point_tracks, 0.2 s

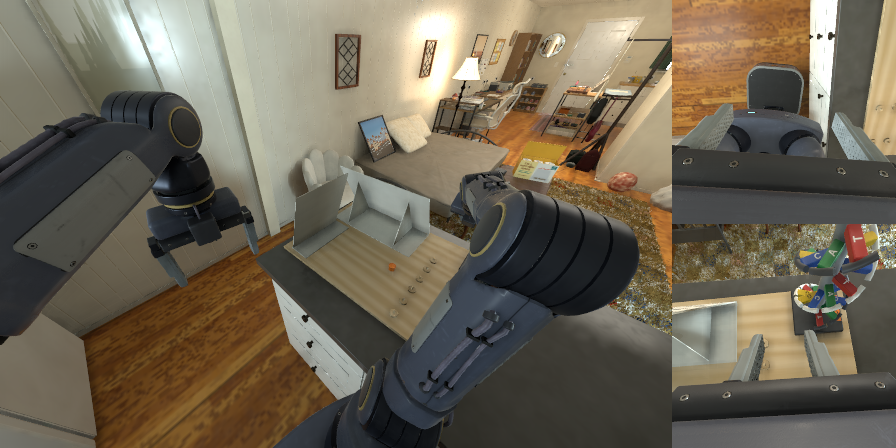R 409 -9 669, 44 30 85, 74 42 -53, 44. L -202 65 391, 0 78 62, 80 -37 47, 110. Base. Camera 700, 0 -78 -62
0: (475.8, 205.2, 0.567)
1: (460.9, 215.7, 0.686)
2: (483.5, 224.6, 0.652)
10: (191.9, 202.1, 0.316)
11: (255.1, 244.5, 0.421)
12: (176.9, 278.4, 0.360)
base: (0.000, 0.000, 0.000)

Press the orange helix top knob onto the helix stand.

0: (449.5, 216.0, 0.604)
1: (439.8, 224.3, 0.722)
2: (460.2, 233.2, 0.688)
10: (191.7, 202.2, 0.316)
11: (255.1, 244.5, 0.421)
12: (176.9, 278.5, 0.360)
